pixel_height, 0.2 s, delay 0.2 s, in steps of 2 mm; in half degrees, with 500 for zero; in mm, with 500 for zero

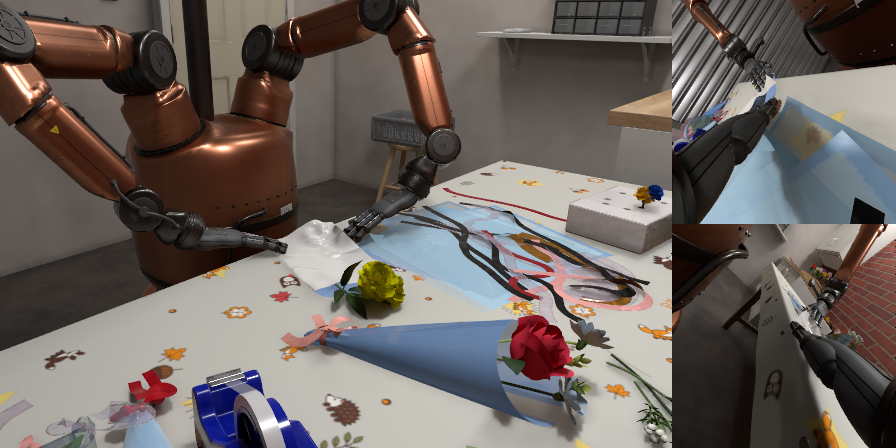R -168 434 905, 27 95 12, 88 -30 38, 25, tips 47 87 62, 23 121 81, 4 130 84, -15 122 82. L 89 416 1001, -8 100 -5, 86 9 50, 25, tips 46 -87 62, 22 -120 82, 3 -129 86, -15 -121 82. Camera 1148, 0 35 94, 100 -1 0

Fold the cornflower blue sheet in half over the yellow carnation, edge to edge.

R237270359498500504499t499500500i500500500m500498503r500500500 L379244365501500499498t500500500i500500499m501504504r500501501
